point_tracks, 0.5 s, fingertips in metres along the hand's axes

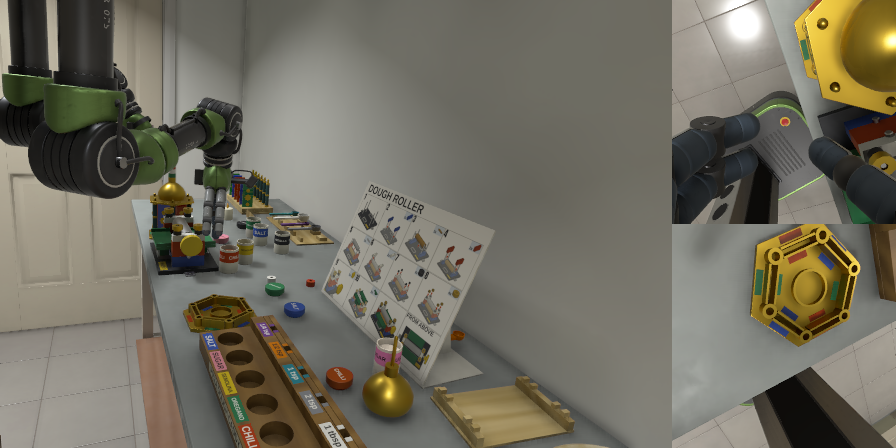R -256 20 986, -3 100 -8, 21 -7 -98, 126, tips 0 -84 140, 12 83 141, -12 83 141. L -557 -151 1307, -10 96 26, 100 9 4, 28, tips 0 23 145, 12 -22 147, -12 -22 146. Base. Camera 456, 10 -96 -26
0: (216.4, 175.8, 0.995)
1: (214.7, 233.8, 1.057)
2: (211.8, 230.5, 0.915)
3 thumb: (0.000, -0.084, 0.140)
4 index: (0.012, 0.083, 0.141)
5 middle: (-0.012, 0.083, 0.141)
10: (134.5, 125.0, 1.275)
11: (143.9, 169.6, 1.308)
12: (126.4, 167.9, 1.306)
13 thumb: (0.000, 0.023, 0.145)
14 index: (0.012, -0.022, 0.147)
15 middle: (-0.012, -0.022, 0.146)
base: (0.000, 0.000, 0.000)

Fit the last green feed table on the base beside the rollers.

done
